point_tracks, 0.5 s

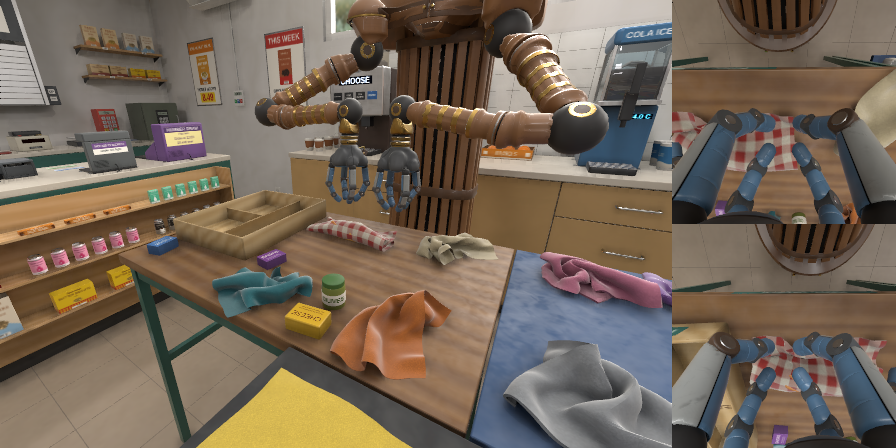R 40 -96 1068, -2 95 30, 19 30 -94, 40, tips 0 -30 179, 30 0 179, 0 30 179, -30 0 179. L 190 -64 971, -2 95 30, 98 -4 19, 39, tips 0 29 179, 29 0 179, 0 -29 179, -29 0 179. Base. Camera 391, -2 -93 -36
0: (347.5, 161.3, 1.031)
1: (344.6, 194.1, 1.096)
2: (348.4, 197.8, 1.039)
3: (0.000, -0.030, 0.179)
4: (0.030, 0.000, 0.179)
5: (0.000, 0.030, 0.179)
6: (-0.030, 0.000, 0.179)
10: (397.5, 165.3, 0.935)
11: (403.0, 202.9, 0.977)
12: (385.7, 203.4, 0.966)
13: (0.000, 0.029, 0.179)
14: (0.029, 0.000, 0.179)
15: (0.000, -0.029, 0.179)
16: (-0.029, 0.000, 0.179)
base: (0.000, 0.000, 0.000)

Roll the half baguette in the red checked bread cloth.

0: (347.0, 159.3, 1.014)
1: (344.1, 192.1, 1.086)
2: (348.9, 196.8, 1.018)
3: (0.000, -0.036, 0.179)
4: (0.036, 0.000, 0.179)
5: (0.000, 0.035, 0.179)
6: (-0.036, 0.000, 0.179)
10: (407.8, 160.5, 0.903)
11: (414.1, 199.3, 0.947)
12: (394.9, 200.1, 0.935)
13: (0.000, 0.031, 0.179)
14: (0.032, 0.000, 0.179)
15: (0.000, -0.032, 0.179)
16: (-0.032, 0.000, 0.179)
